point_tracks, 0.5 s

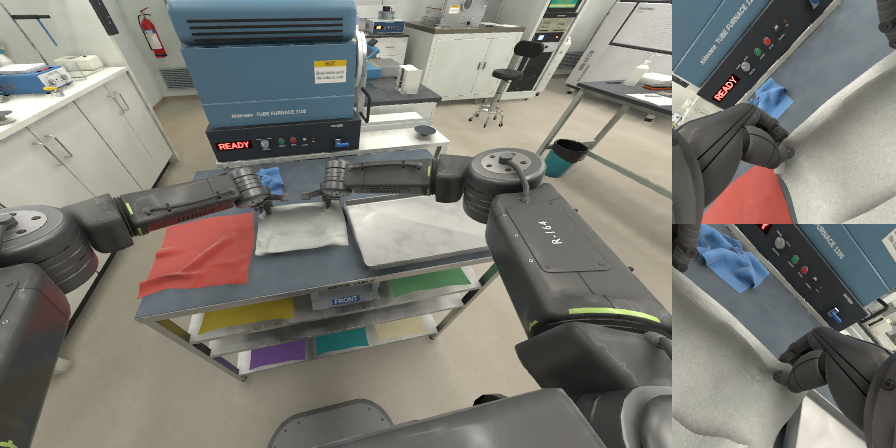R -27 -59 693, -1 64 77, -19 -75 63, 0, tips 13 36 103, 18 47 105, 3 46 104, -10 43 102, -23 44 92. L -201 -38 674, -1 64 76, 18 75 -63, 0, tips 13 -36 103, 17 -48 105, 3 -47 105, -11 -44 102, -23 -45 92. Base. Camera 504, 0 -69 -72
0: (325.5, 172.4, 0.601)
1: (326.8, 206.2, 0.687)
2: (325.7, 201.7, 0.700)
3: (0.013, 0.036, 0.103)
4: (0.018, 0.047, 0.105)
5: (0.003, 0.046, 0.104)
6: (-0.010, 0.043, 0.102)
7: (-0.023, 0.044, 0.092)
10: (258.5, 178.7, 0.582)
11: (268.3, 212.9, 0.668)
12: (268.4, 208.1, 0.680)
13: (0.013, -0.036, 0.103)
14: (0.017, -0.048, 0.105)
15: (0.003, -0.047, 0.105)
16: (-0.011, -0.044, 0.102)
17: (-0.023, -0.045, 0.092)
base: (0.000, 0.000, 0.000)

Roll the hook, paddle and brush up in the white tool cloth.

0: (326.7, 168.7, 0.569)
1: (327.7, 204.0, 0.657)
2: (326.5, 199.2, 0.669)
3: (0.014, 0.043, 0.100)
4: (0.017, 0.042, 0.103)
5: (0.003, 0.044, 0.103)
10: (255.4, 176.3, 0.548)
11: (266.5, 211.8, 0.635)
12: (266.5, 206.7, 0.648)
13: (0.014, -0.043, 0.101)
14: (0.017, -0.043, 0.103)
15: (0.003, -0.045, 0.104)
